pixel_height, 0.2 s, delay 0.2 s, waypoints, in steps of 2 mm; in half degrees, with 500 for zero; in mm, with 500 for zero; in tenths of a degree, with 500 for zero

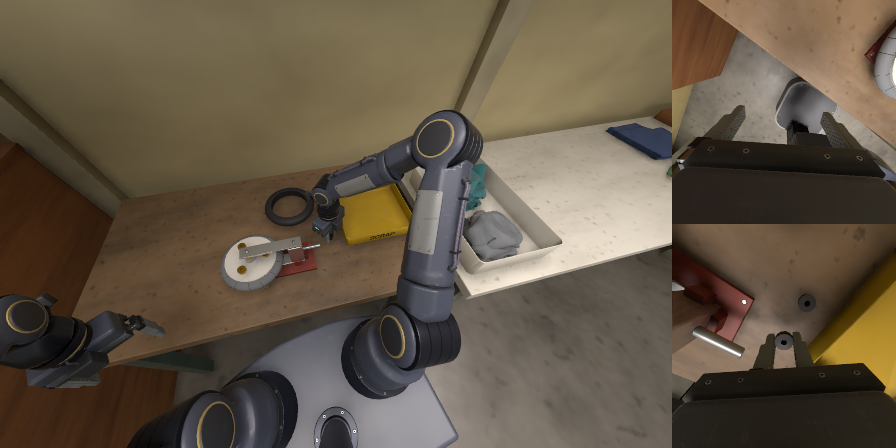R -22 659 436, 0 100 0, 61 0 79, 24. L -418 517 57, 0 100 0, 73 0 68, 110. Base. Camera 1508, 0 80 59, 100 0 0

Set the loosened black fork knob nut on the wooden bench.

R330240407501509500476 L126353496500500500500 B500500500
